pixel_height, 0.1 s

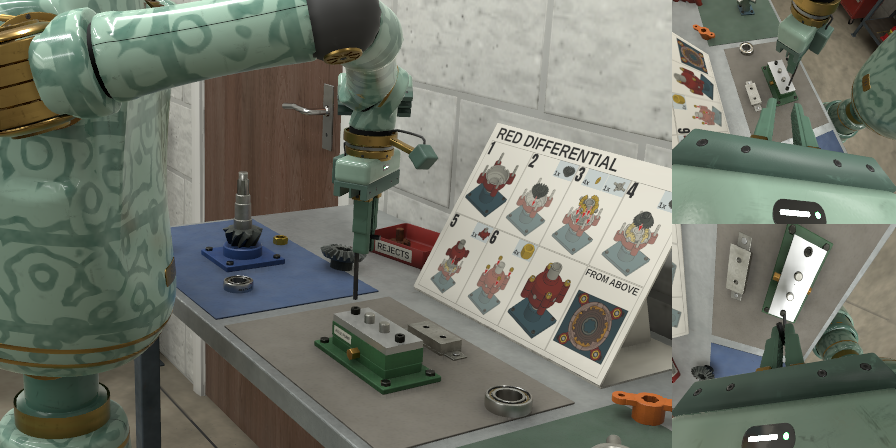R 49 385 1267, -2 100 1, -42 0 -91, 6. L 66 284 1429, 0 64 -77, -100 1 0, 22. Base. Camera 540, 1 27 96, 100 -3 0

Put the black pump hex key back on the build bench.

R362239159501452500495 L374144255 B500500500
